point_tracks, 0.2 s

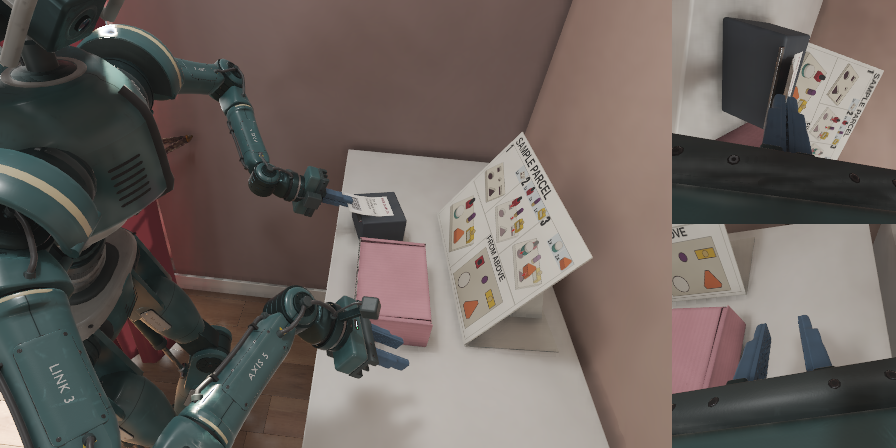R 99 208 733, 78 41 47, 12 65 -75, 30. L 26 -55 1099, 90 21 37, 40 -74 -55, 0. Base. Camera 764, 5 -76 -65
0: (338.3, 329.7, 0.677)
1: (392.7, 338.5, 0.752)
2: (399.5, 365.1, 0.714)
10: (299.7, 188.2, 1.054)
11: (347.4, 197.0, 1.094)
12: (344.0, 203.3, 1.105)
base: (0.000, 0.000, 0.000)

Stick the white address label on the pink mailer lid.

0: (338.2, 329.5, 0.676)
1: (392.7, 338.3, 0.752)
2: (399.5, 364.9, 0.714)
10: (299.7, 178.1, 1.036)
11: (348.2, 187.5, 1.076)
12: (344.6, 194.1, 1.087)
